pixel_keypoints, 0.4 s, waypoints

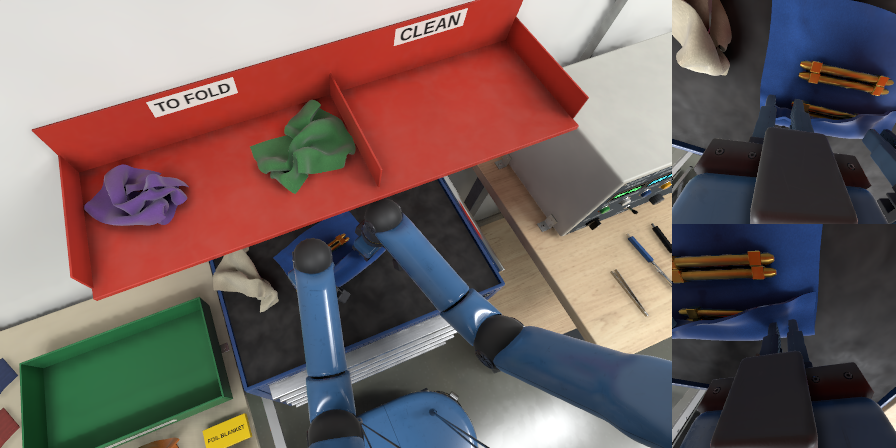R 83 69 1024, -6 37 93, 69 -65 31, 14. L -62 137 987, -7 33 94, 78 -56 26, 24. Base. Camera 991, -2 -44 -90

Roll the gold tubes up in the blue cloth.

R538515500 L452591482459593486445610485
